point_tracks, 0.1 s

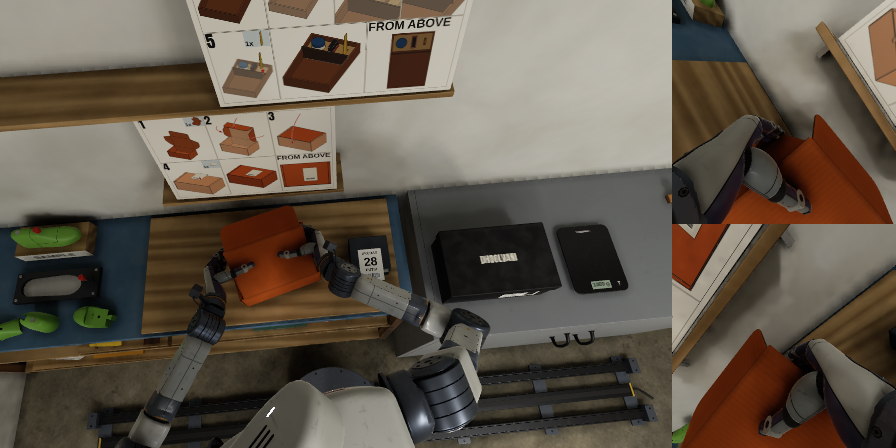R -134 46 1149, -94 -8 33, 29 -68 67, 96, tips 17 -11 122, 20 96 127, 4 106 125, -13 106 122, -27 103 103. L -281 94 1132, 62 -58 53, 78 34 -53, 96, tips 18 14 122, 20 -99 126, 4 -106 125, -13 -106 121, -28 -103 103. Base. Camera 1236, 0 -37 -93
0: (327.3, 242.8, 1.110)
1: (280.5, 253.7, 1.110)
2: (295.4, 225.1, 1.188)
3: (0.017, -0.011, 0.122)
4: (0.020, 0.096, 0.127)
5: (0.004, 0.106, 0.125)
6: (-0.013, 0.106, 0.122)
7: (-0.027, 0.103, 0.103)
10: (202.1, 284.4, 1.069)
11: (249.3, 264.4, 1.101)
12: (222.9, 248.6, 1.163)
13: (0.018, 0.014, 0.122)
14: (0.020, -0.099, 0.126)
15: (0.004, -0.106, 0.125)
16: (-0.013, -0.106, 0.121)
17: (-0.028, -0.103, 0.103)
base: (0.000, 0.000, 0.000)

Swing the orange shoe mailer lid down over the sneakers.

0: (328.3, 243.4, 1.099)
1: (282.3, 250.6, 1.121)
2: (301.6, 223.6, 1.189)
3: (0.012, -0.007, 0.123)
4: (0.020, 0.094, 0.127)
7: (-0.028, 0.104, 0.102)
10: (201.3, 285.9, 1.056)
11: (244.9, 262.0, 1.111)
12: (218.1, 252.0, 1.155)
13: (0.010, 0.004, 0.124)
14: (0.020, -0.094, 0.127)
17: (-0.028, -0.104, 0.102)
